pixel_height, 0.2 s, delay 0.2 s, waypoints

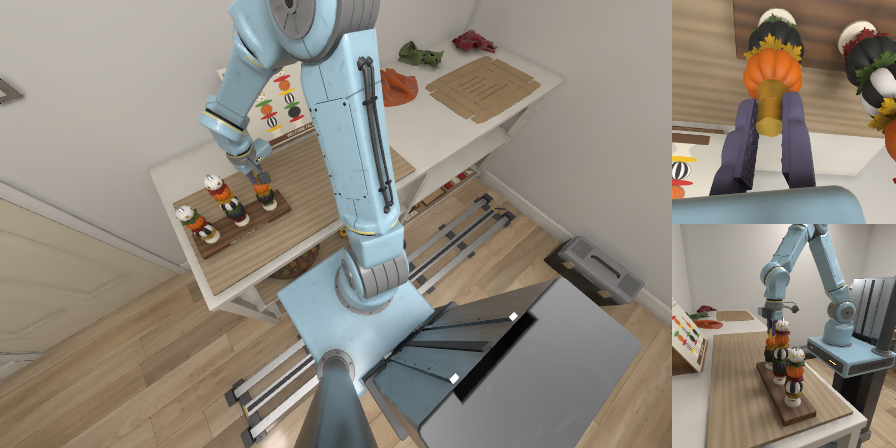R -235 513 414, 0 100 0, -56 0 -83, 17. Camera 701, 0 89 46, 100 0 0

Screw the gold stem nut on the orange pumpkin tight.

R254178187500503500510
